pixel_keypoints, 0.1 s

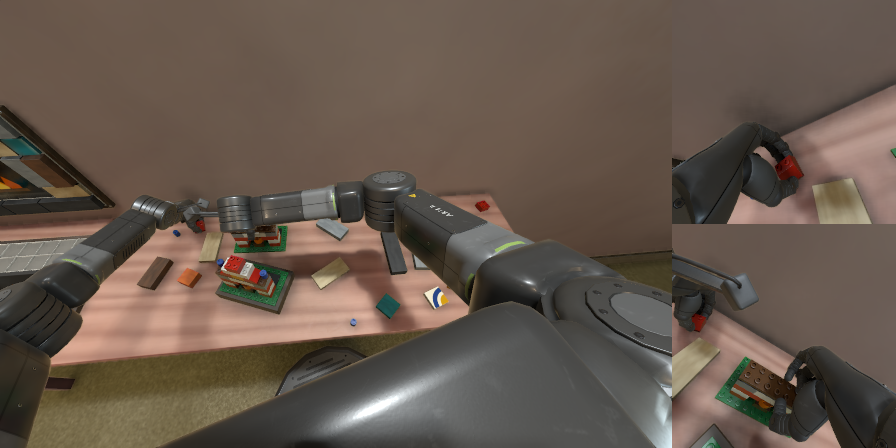R -237 12 702, -9 59 80, -4 -80 59, 16, tips 17 25 107, 17 67 108, 6 45 63, -10 43 57, -22 42 51. L -455 2 793, -1 59 81, 32 77 -55, 24, tips 16 -25 124, 24 -64 125, 7 -64 125, -10 -40 60, -21 -40 54. Base. Head -20 54. Camera 663, 0 -59 -81

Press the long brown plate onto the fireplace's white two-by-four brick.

R410462499418513496420495503t500499500i500501500m500500500r500500500l500500500 L342467500361512496362493504t500501500i500500500m500500500r500500500l500500501 B500500500
